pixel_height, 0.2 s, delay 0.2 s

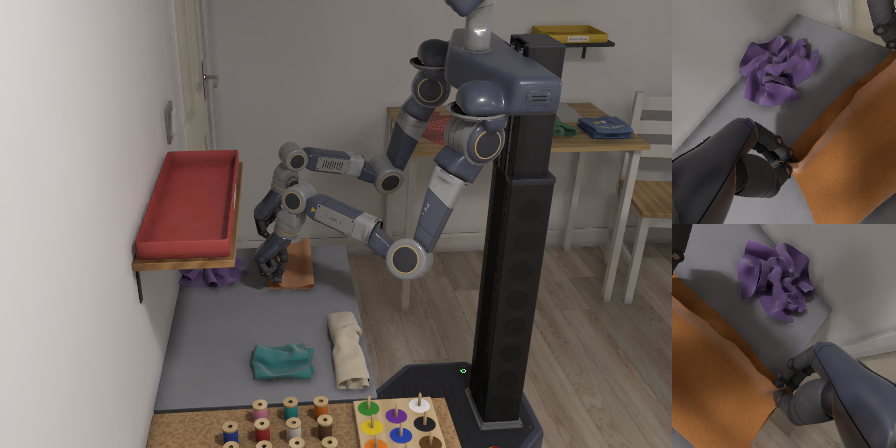R -164 910 1751, 25 97 7, -93 26 -25, 0, tips 17 46 122, 23 56 125, 6 53 124, -10 43 56, -22 42 51. L -137 911 1531, 26 97 -2, 96 -26 -8, 0, tips 17 -51 120, 26 -54 126, 6 -48 122, -10 -43 56, -22 -41 51. Base. Camera 942, 0 44 90, 100 0 0

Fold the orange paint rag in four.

R275237028t500512495i498492497m500494497r500500500l500500500 L278278028t501484492i495515493m499506497r500500500l500500500 B500500500
